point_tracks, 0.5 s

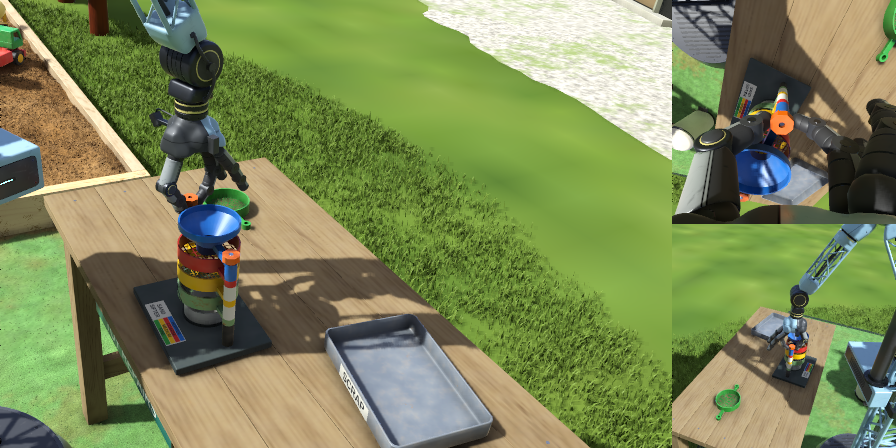R -280 -49 1306, -11 85 52, 60 -36 72, 23, tips 0 -27 175, 30 111 167, 0 19 176, -30 112 167. Base. Camera 1652, 12 -85 -52
0: (190.5, 141.1, 1.244)
1: (181.9, 201.3, 1.291)
2: (198.7, 193.9, 1.322)
3: (0.000, -0.027, 0.175)
4: (0.030, 0.111, 0.167)
5: (0.000, 0.019, 0.176)
6: (-0.030, 0.112, 0.167)
base: (0.000, 0.000, 0.000)

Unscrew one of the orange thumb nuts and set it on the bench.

0: (190.7, 141.9, 1.242)
1: (188.6, 204.2, 1.285)
2: (192.9, 192.6, 1.324)
3: (0.000, -0.028, 0.175)
4: (0.030, 0.114, 0.165)
5: (0.000, 0.020, 0.176)
6: (-0.030, 0.115, 0.165)
